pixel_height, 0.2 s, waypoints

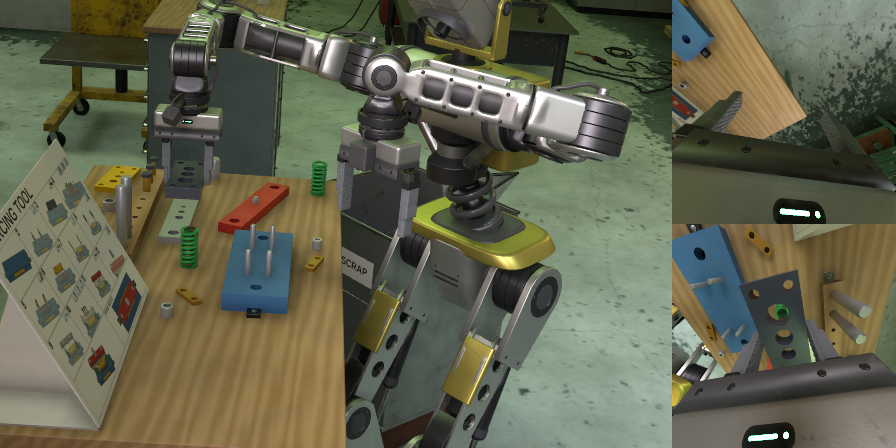R -210 658 1753, 0 100 0, -100 0 -1, 58. L 96 569 1413, 0 100 0, 69 0 -72, 110. Base. Camera 833, 3 38 92, 100 -7 0

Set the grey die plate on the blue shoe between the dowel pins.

R218178177500500500489 L373213265500500500500
